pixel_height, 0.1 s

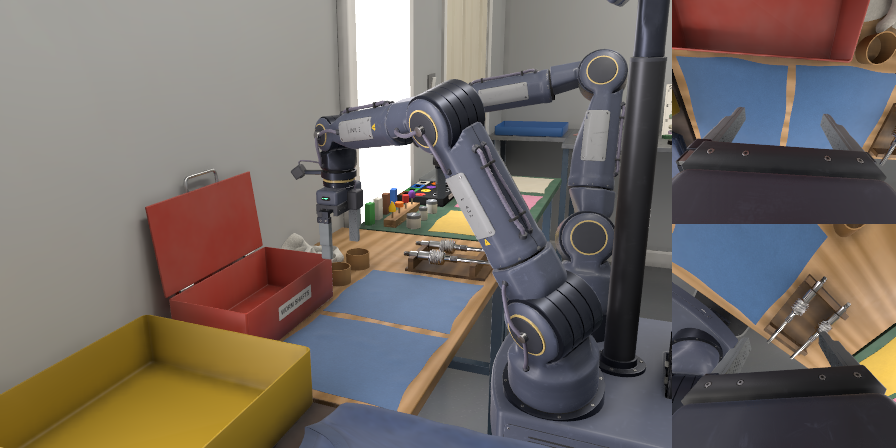R 261 365 1433, 0 100 -1, -32 1 95, 99. L -3 391 1197, 0 100 0, 46 0 89, 110. Camera 560, -1 28 96, 100 4 0

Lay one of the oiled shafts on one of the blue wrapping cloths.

R450200188501483500497 L340243169
